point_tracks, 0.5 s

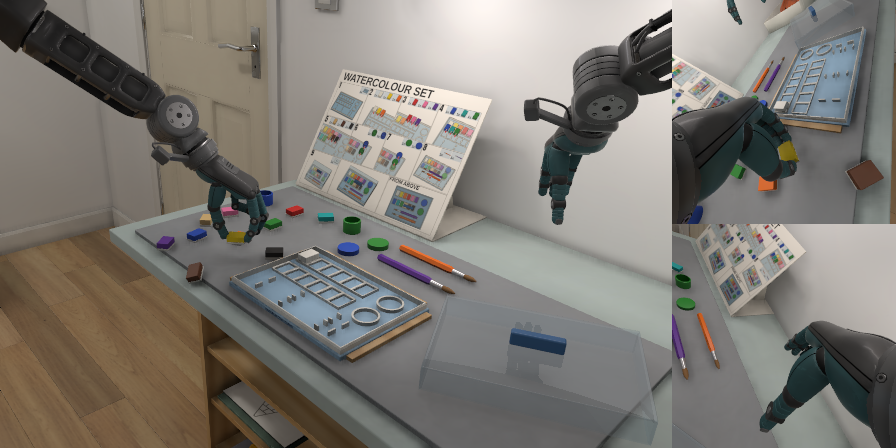R 329 -34 905, -3 92 40, 19 -39 90, 96, tips 15 -12 123, 21 106 124, 4 106 125, -13 107 122. L -176 15 1056, -3 91 41, -100 -5 3, 27, tips 15 -26 124, 23 -68 125, 7 -68 125, -10 -40 60. Base. Camera 507, 3 -91 -41
0: (565.6, 123.3, 0.857)
1: (557.0, 215.3, 0.852)
2: (546.1, 188.1, 0.957)
3: (0.015, -0.012, 0.123)
4: (0.021, 0.106, 0.124)
5: (0.004, 0.106, 0.125)
6: (-0.013, 0.107, 0.122)
10: (233.4, 167.4, 1.008)
11: (222.5, 230.9, 1.057)
12: (249.0, 232.3, 1.056)
13: (0.015, -0.026, 0.124)
14: (0.023, -0.068, 0.125)
15: (0.007, -0.068, 0.125)
16: (-0.010, -0.040, 0.060)
base: (0.000, 0.000, 0.000)

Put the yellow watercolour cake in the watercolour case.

0: (565.9, 123.3, 0.856)
1: (557.4, 215.3, 0.852)
2: (546.4, 188.1, 0.957)
10: (281.6, 170.7, 0.986)
11: (272.7, 237.6, 1.028)
12: (290.4, 234.6, 1.042)
13: (0.016, -0.038, 0.121)
14: (0.023, -0.061, 0.124)
15: (0.006, -0.061, 0.123)
16: (-0.010, -0.042, 0.057)
